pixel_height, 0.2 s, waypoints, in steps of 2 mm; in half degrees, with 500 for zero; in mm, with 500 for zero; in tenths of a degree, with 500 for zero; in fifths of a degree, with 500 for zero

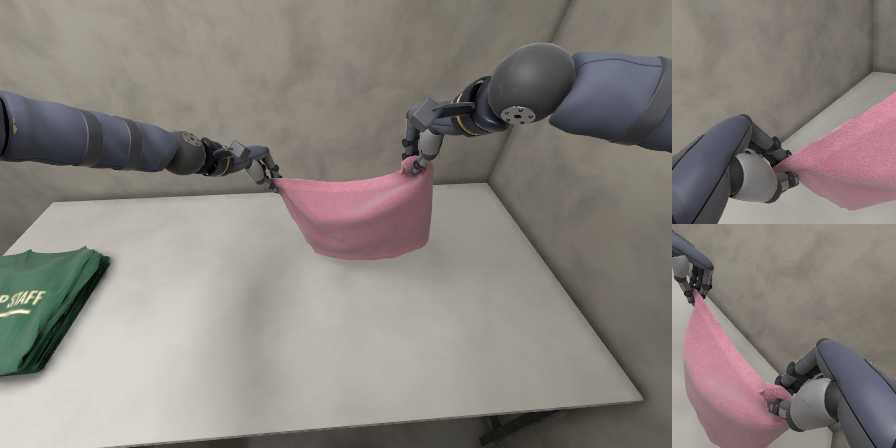R 134 279 431, -5 98 19, -35 -19 92, 1, tips 16 35 125, 23 50 126, 5 51 127, -13 47 122, -28 49 109. L -141 410 539, 38 92 10, -28 22 -93, 0, tips 17 -38 125, 22 -53 126, 8 -50 127, -12 -47 122, -28 -49 109. Base. Head 0 45. Camera 1495, 0 71 71, 100 0 0

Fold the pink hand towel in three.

R411167601500514500499t503535484i497482492m499489494r500500500l500500500 L270179546502503506500t502466483i497519492m497512493r500500500l500500500 B500500500
